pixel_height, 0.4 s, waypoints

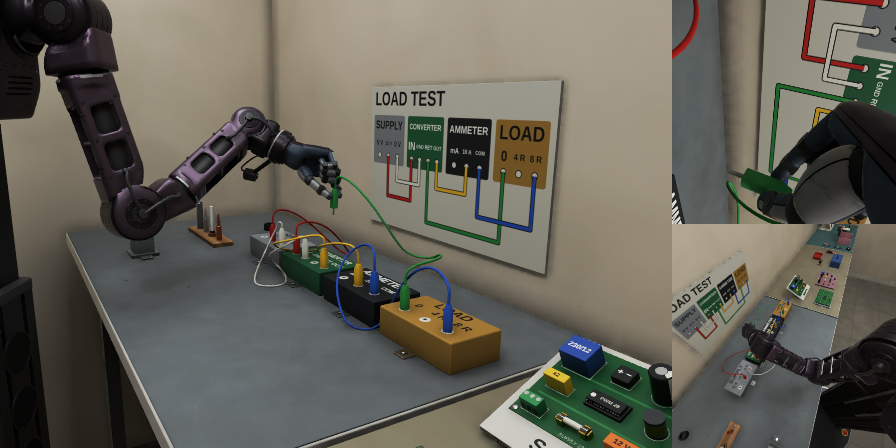R -5 164 1014, 51 60 -62, 77 0 63, 2, tips 14 29 104, 13 50 105, 6 38 54, -8 36 48, -18 34 44. Base. Camera 337, 0 21 98, 100 0 0

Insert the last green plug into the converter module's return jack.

R311222119499501500498t501510497i502488496m500500499r500500499l500501499 B500500500
